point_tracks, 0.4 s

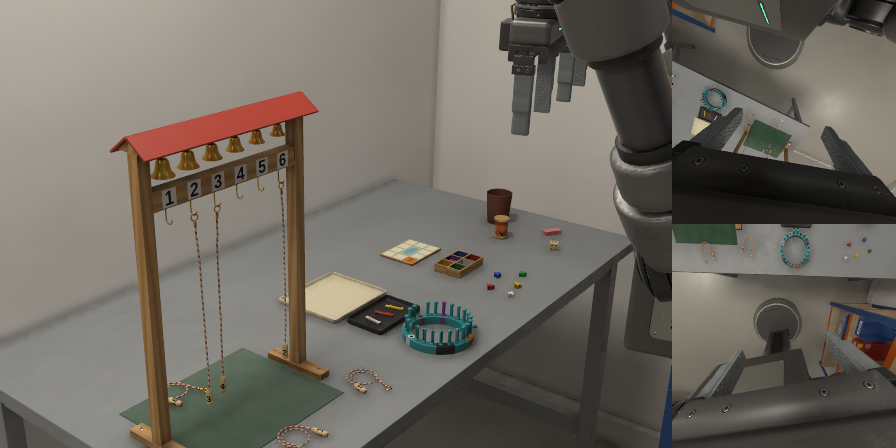R 363 -213 1357, -1 93 37, 42 -33 85, 110. L 245 -138 1102, -1 93 37, -41 33 -85, 110. Base. Camera 835, 0 -93 -36
0: (579.3, 5.1, 1.313)
1: (562.4, 93.2, 1.302)
2: (578.3, 76.6, 1.412)
10: (539.8, 14.9, 1.058)
11: (518.7, 124.8, 1.047)
12: (542.3, 101.2, 1.157)
base: (0.000, 0.000, 0.000)

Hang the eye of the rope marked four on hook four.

0: (573.9, 5.9, 1.317)
1: (557.6, 93.9, 1.305)
2: (573.9, 77.3, 1.416)
10: (533.2, 15.9, 1.061)
11: (512.8, 125.6, 1.050)
12: (536.8, 101.9, 1.160)
